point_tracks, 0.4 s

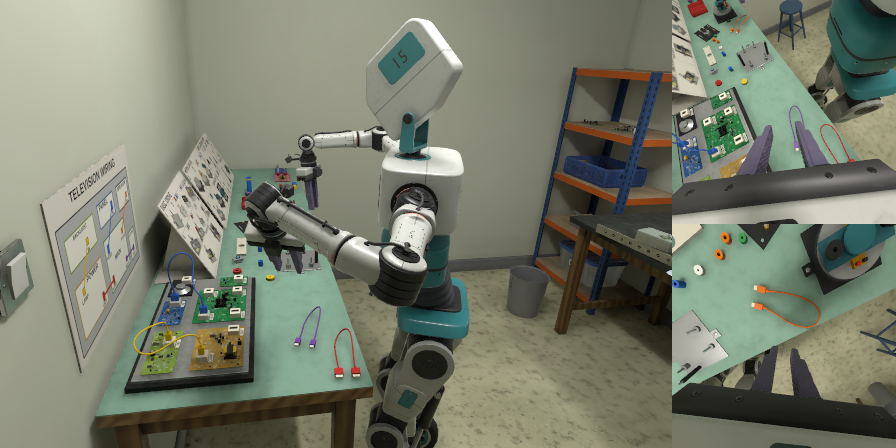R -93 -76 1794, 10 95 31, 45 -32 84, 24. L -115 102 1069, 10 56 82, 98 11 -19, 42. Base. Camera 1565, 2 -93 -37
0: (309.1, 176.0, 1.758)
1: (309.9, 206.1, 1.776)
2: (315.1, 203.1, 1.813)
10: (277.9, 238.8, 0.970)
11: (300.0, 266.3, 1.064)
12: (275.9, 263.2, 1.075)
base: (0.000, 0.000, 0.000)

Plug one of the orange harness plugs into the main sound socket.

0: (303.8, 178.0, 1.791)
1: (304.9, 207.8, 1.795)
2: (313.1, 205.6, 1.823)
10: (277.8, 239.0, 0.970)
11: (300.0, 266.4, 1.064)
12: (275.9, 263.3, 1.075)
